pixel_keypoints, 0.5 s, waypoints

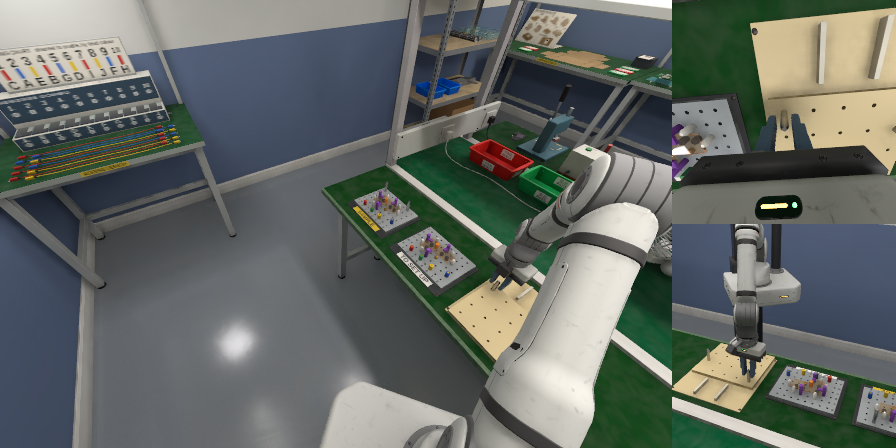R 507 184 857, 0 70 71, 52 61 -60, 21. Base. Camera 1551, 0 -70 -72

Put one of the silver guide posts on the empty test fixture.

R677551499657583492662589506 B500500500
